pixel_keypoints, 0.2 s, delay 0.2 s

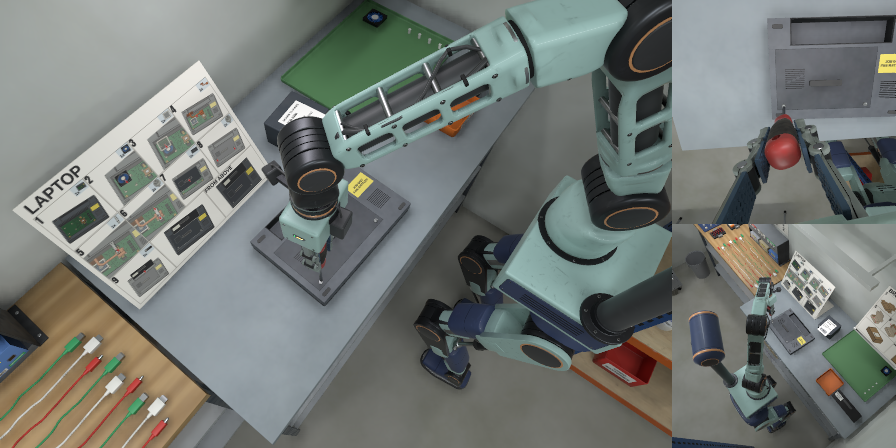R -29 48 743, 0 44 90, 44 -80 40, 31. Base. Camera 884, 0 -45 -89

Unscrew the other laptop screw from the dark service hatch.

R478494498476542511487539486 B500500500
